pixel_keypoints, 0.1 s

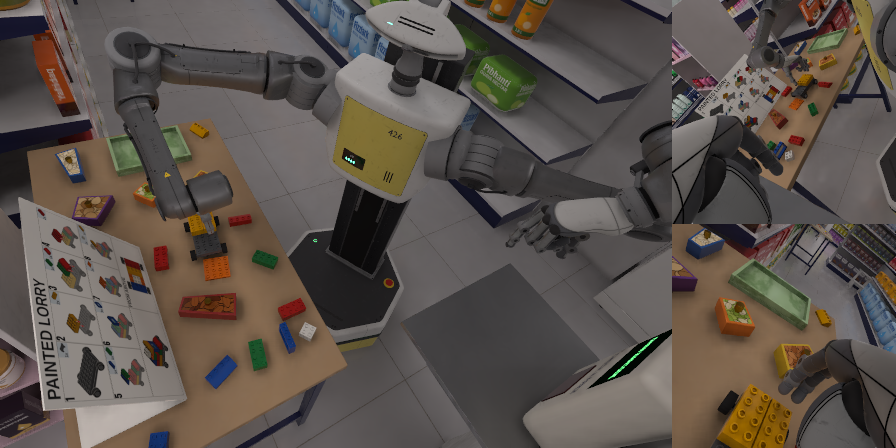R -345 -20 952, -16 61 77, -38 -76 53, 82, tips 11 2 134, 26 100 135, 7 100 135, -10 44 71. L 378 41 678, -16 62 77, 98 17 7, 55, tips 11 -2 134, 16 -100 136, 7 -47 80, -11 -44 71. Base. Camera 867, 16 -61 -77

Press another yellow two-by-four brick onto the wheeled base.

R361452490371524488364475493t500500500i499500500m500500500r500500500 L742470500717536500681527500t500499500m500500500r500500499 B500500500
